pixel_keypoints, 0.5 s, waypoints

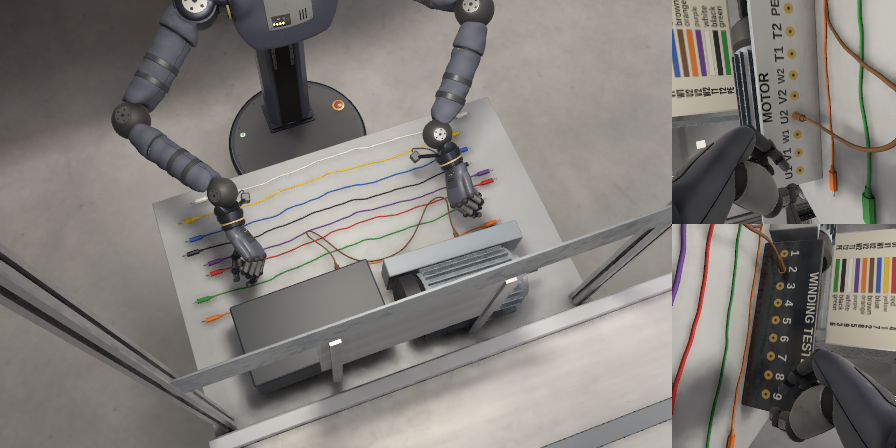R -228 137 1669, -29 90 32, 90 37 -23, 8, tips 15 30 124, 16 63 125, 7 44 74, -9 40 66, -21 39 59. L 363 -41 1735, 76 44 48, 24 -88 41, 9, tips 15 -30 124, 15 -63 125, 6 -44 74, -10 -40 66, -21 -39 60. Base. Camera 1688, -2 -38 -93

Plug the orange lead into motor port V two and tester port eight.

R400554499376606503384617501t500501500i500500500m500500500r500500500l500500499 L616465501646474508648485509t500500500i500500500m500500499r500500500l500500500 B500500500
